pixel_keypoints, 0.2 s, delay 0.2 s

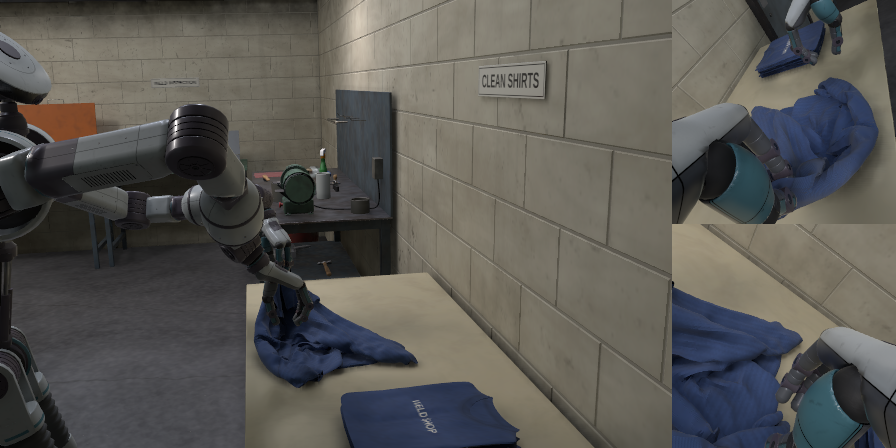R -133 251 1719, 1 98 22, 98 -6 20, 36, tips 21 30 153, 30 86 154, 6 87 154. L -186 151 2034, 3 98 21, -67 -14 73, 0, tips 23 -51 151, 31 -69 156, 6 -63 152. Base. Camera 774, -3 -98 -22

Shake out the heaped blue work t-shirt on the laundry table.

R449575503438641503461638503t500500500i500500500m500499500 L439514501439568501443569501t503471487i498526488m501508496 B500500500
